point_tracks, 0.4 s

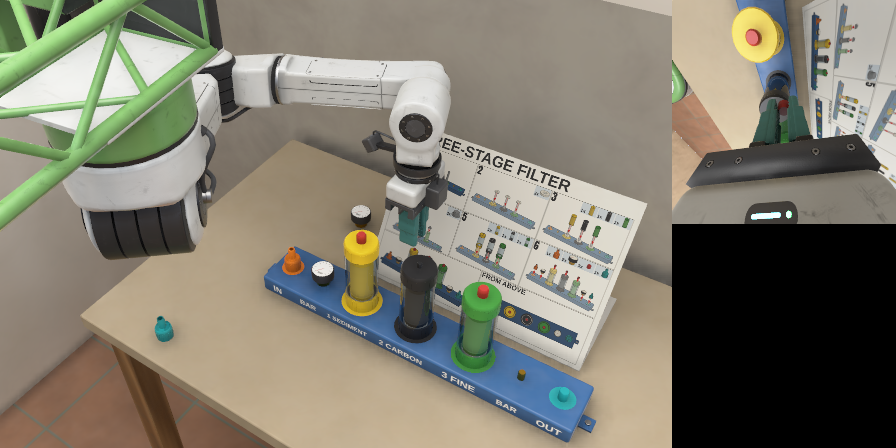R 121 13 1123, 3 73 68, 57 -57 59, 16. Base. Camera 1002, -3 -74 -68
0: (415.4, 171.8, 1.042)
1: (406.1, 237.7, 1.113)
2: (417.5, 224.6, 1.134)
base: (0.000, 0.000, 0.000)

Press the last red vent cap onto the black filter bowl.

0: (424.1, 183.2, 1.017)
1: (415.3, 248.4, 1.090)
2: (424.1, 238.0, 1.106)
